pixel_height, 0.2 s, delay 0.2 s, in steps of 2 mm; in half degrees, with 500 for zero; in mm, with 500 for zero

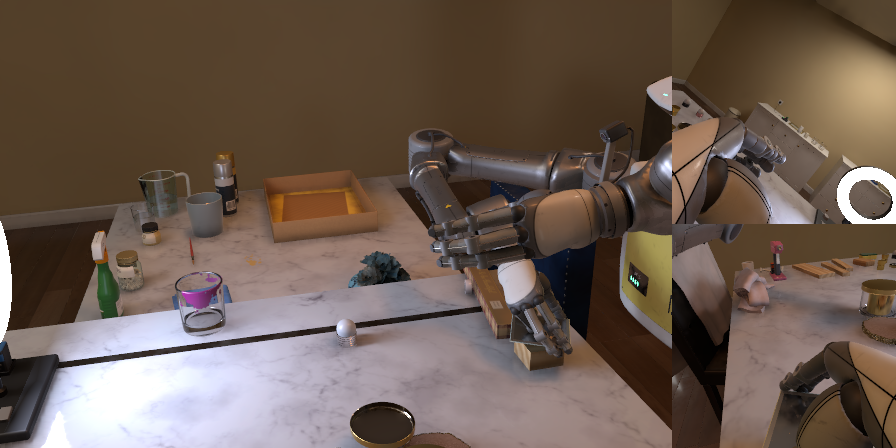R 361 637 1015, 58 80 -17, -33 4 -94, 93, tips 10 -4 134, 26 107 137, 7 104 136, -11 47 60. L 140 318 754, -79 30 54, 59 10 80, 104, tips 9 10 133, 25 -112 135, 6 -113 135, -11 -113 131. Camera 1619, -2 38 93, 100 5 0

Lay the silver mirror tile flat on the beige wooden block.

R560331489497500497485t495511501i500495501m500495500r500500500 L464224650500500500500
